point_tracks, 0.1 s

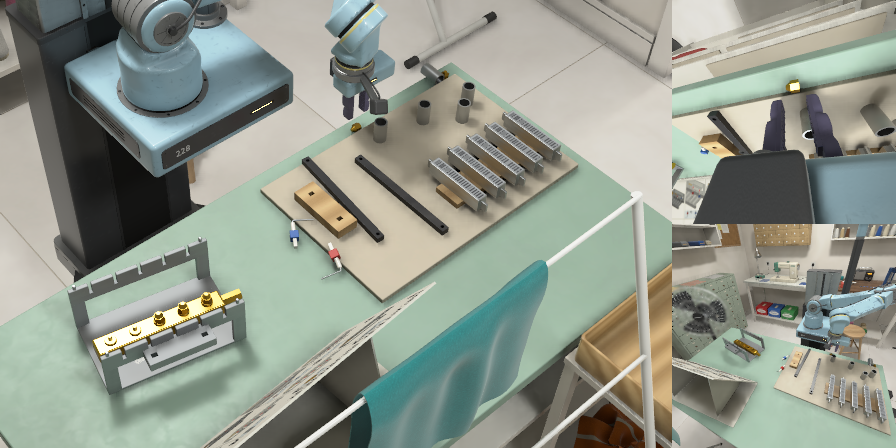R 26 -195 1917, -3 66 75, 78 -46 44, 23. Camera 1369, 3 -66 -75
0: (353.2, 55.2, 1.827)
1: (340.2, 114.6, 1.908)
2: (359.6, 104.2, 1.927)

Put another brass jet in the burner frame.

0: (352.8, 57.6, 1.831)
1: (340.0, 116.7, 1.912)
2: (359.4, 106.4, 1.930)
